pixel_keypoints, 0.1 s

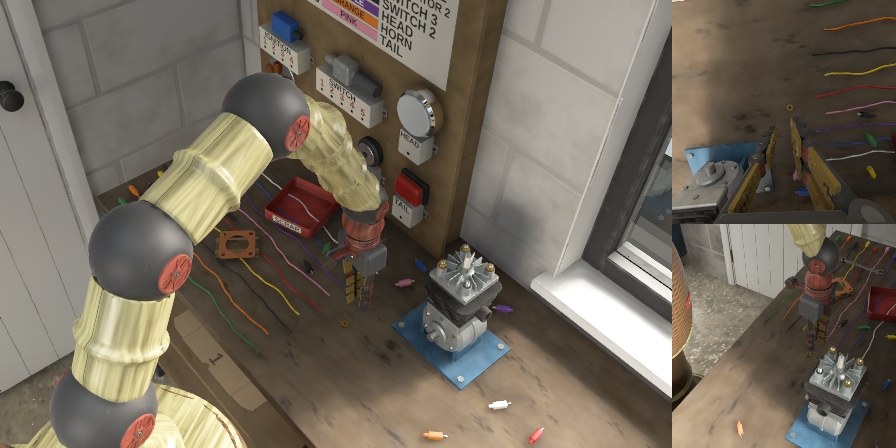R 47 148 1517, -1 67 74, -58 -60 54, 22. Base. Camera 1306, 2 -68 -73

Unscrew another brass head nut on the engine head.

R542522475540591476536571477 B500500500
